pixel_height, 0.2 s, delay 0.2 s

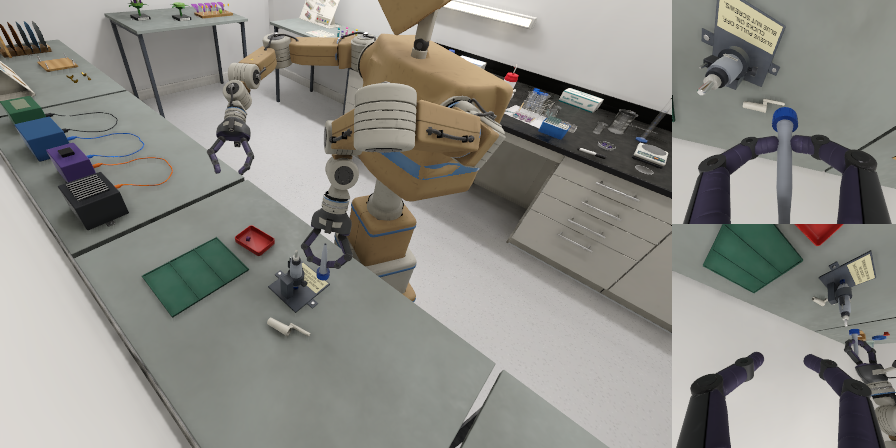R -241 529 758, 4 50 -86, 100 0 5, 46, tips 0 -32 146, 0 31 146. L 27 616 508, -10 93 -36, 97 1 -25, 9, tips 0 14 130, 0 -12 131. Base. Camera 808, 6 68 73, 100 -9 0

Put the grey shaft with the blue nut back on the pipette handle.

R229168279500500500501t500500499i500499500 L298237225500489499491t500487492i500521485 B500500500
